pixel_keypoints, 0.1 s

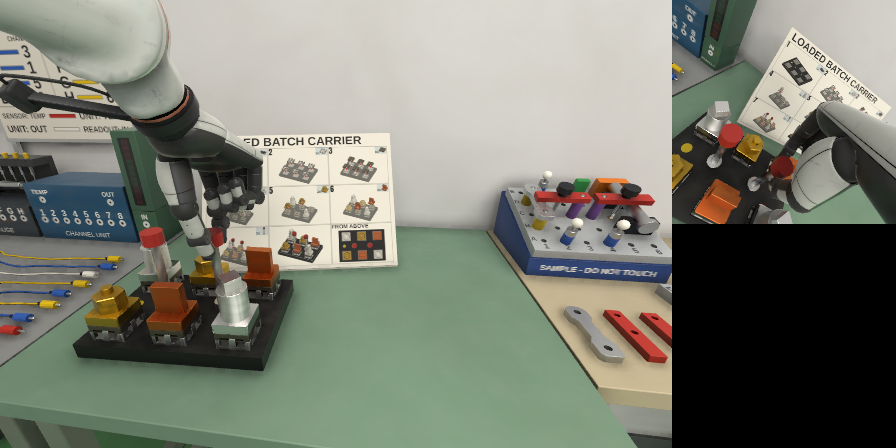R -183 22 469, 1 91 41, 10 -41 91, 13, tips 20 42 176, 23 90 178, 9 63 98, -14 59 88, -31 58 79. Base. Camera 1180, -1 -92 -40

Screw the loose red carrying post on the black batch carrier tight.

R361400500371529495382512504t502496500i500504500m500500500r500500500l501500499 B500500500
